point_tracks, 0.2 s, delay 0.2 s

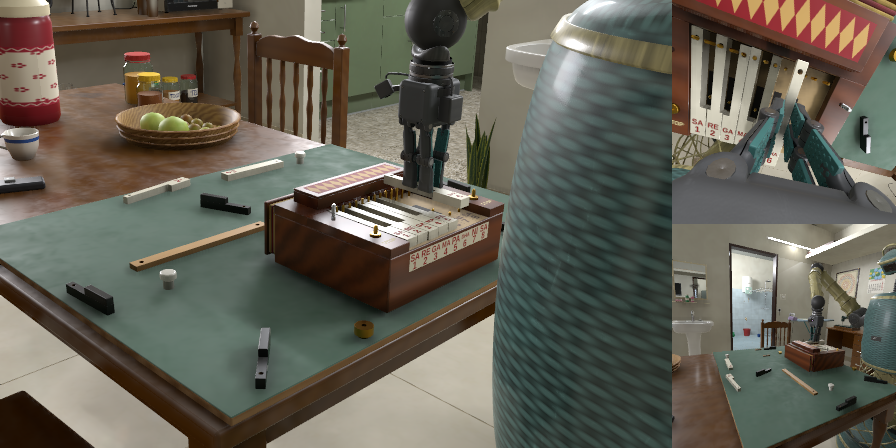R 132 -72 1168, -3 93 37, 68 -25 69, 12. Base. Camera 508, 3 -93 -36
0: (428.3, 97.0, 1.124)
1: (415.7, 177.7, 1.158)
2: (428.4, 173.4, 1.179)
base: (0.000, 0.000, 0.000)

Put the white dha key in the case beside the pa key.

0: (428.7, 98.9, 1.124)
1: (416.8, 179.3, 1.158)
2: (427.9, 175.5, 1.177)
